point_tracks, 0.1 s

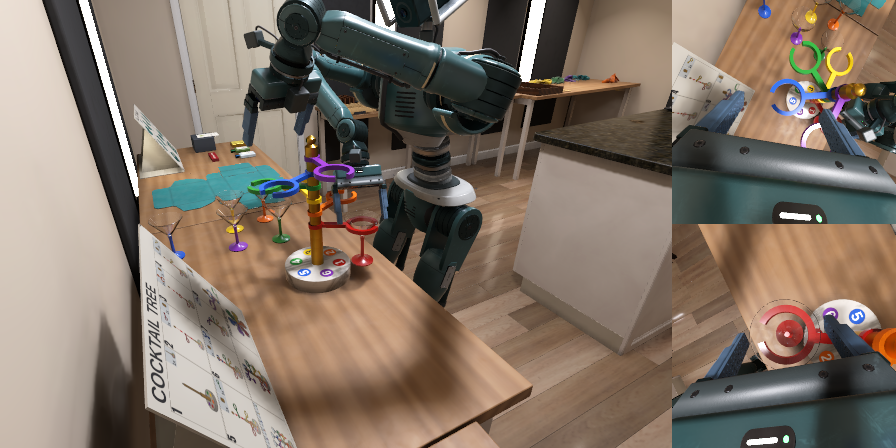R 63 -17 905, 12 99 -4, -98 11 -17, 100. L -112 -169 692, -30 61 73, 76 -31 57, 100. Base. Camera 566, -2 -89 -46
0: (355.4, 167.0, 0.910)
1: (385.2, 213.5, 0.915)
2: (336.9, 218.7, 0.895)
10: (287.9, 72.8, 0.604)
11: (300.5, 126.2, 0.727)
12: (244.8, 137.5, 0.658)
base: (0.000, 0.000, 0.000)

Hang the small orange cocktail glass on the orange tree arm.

0: (355.3, 155.1, 0.903)
1: (385.1, 202.2, 0.908)
2: (336.4, 207.0, 0.888)
10: (287.7, 72.9, 0.605)
11: (300.3, 126.2, 0.727)
12: (244.7, 137.5, 0.658)
